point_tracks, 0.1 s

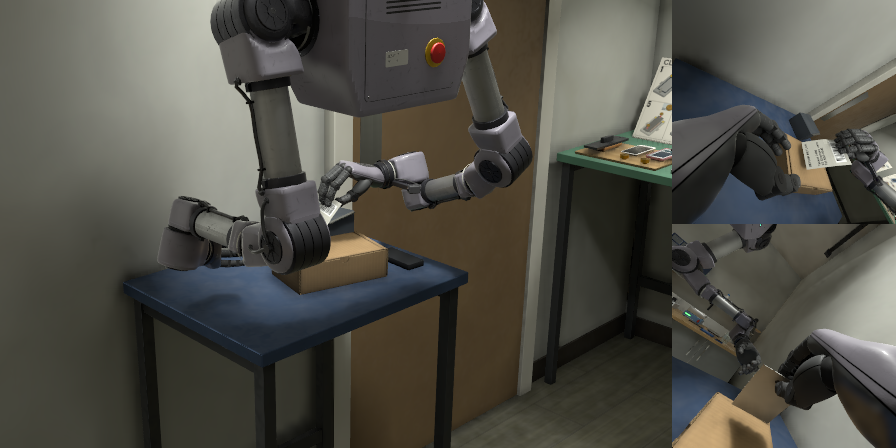R -12 -44 2060, -66 73 -15, -57 -62 -54, 0, tips 15 44 123, 21 54 124, 5 55 124, -11 54 121, -29 53 109. L -164 32 1918, 88 2 48, 48 3 -88, 36, tips 15 -21 125, 23 -72 126, 5 -72 125, -13 -72 122, -33 -72 110. Base. Camera 796, 0 -95 -33
0: (365.9, 162.5, 2.078)
1: (332.1, 205.5, 2.065)
2: (326.9, 199.6, 2.055)
3: (0.015, 0.044, 0.123)
4: (0.021, 0.054, 0.124)
5: (0.005, 0.055, 0.124)
6: (-0.011, 0.054, 0.121)
7: (-0.029, 0.053, 0.109)
10: (197.8, 238.3, 1.860)
11: (259.7, 239.4, 1.894)
12: (248.5, 238.2, 1.943)
13: (0.015, -0.021, 0.125)
14: (0.023, -0.072, 0.126)
15: (0.005, -0.072, 0.125)
16: (-0.013, -0.072, 0.122)
17: (-0.033, -0.072, 0.110)
base: (0.000, 0.000, 0.000)

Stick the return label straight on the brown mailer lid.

0: (366.5, 170.4, 2.090)
1: (333.6, 213.4, 2.074)
2: (328.4, 207.6, 2.063)
3: (0.016, 0.054, 0.119)
4: (0.020, 0.047, 0.122)
5: (0.005, 0.050, 0.122)
6: (-0.012, 0.054, 0.121)
10: (197.6, 238.3, 1.860)
11: (259.5, 239.4, 1.894)
12: (248.3, 238.2, 1.942)
14: (0.023, -0.072, 0.125)
16: (-0.013, -0.071, 0.121)
17: (-0.033, -0.073, 0.110)
